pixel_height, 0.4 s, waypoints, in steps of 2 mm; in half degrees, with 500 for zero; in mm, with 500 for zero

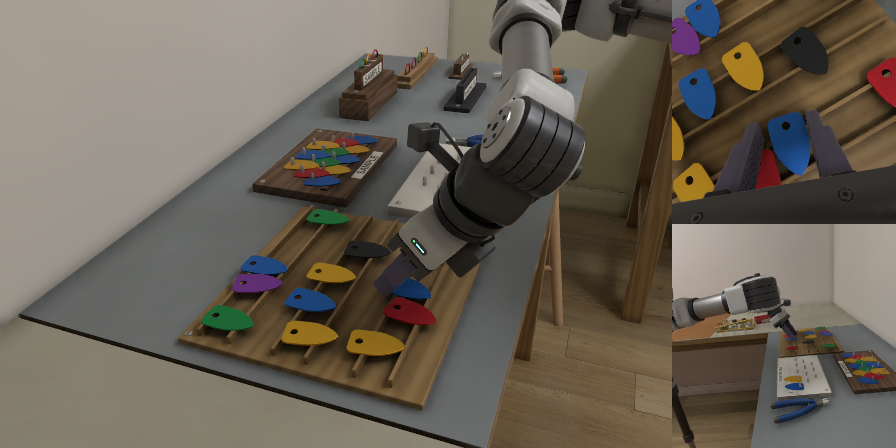R 54 393 567, -43 81 39, 67 0 74, 40. Camera 1230, -2 50 86, 100 4 0

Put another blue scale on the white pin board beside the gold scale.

R399276416500500500491
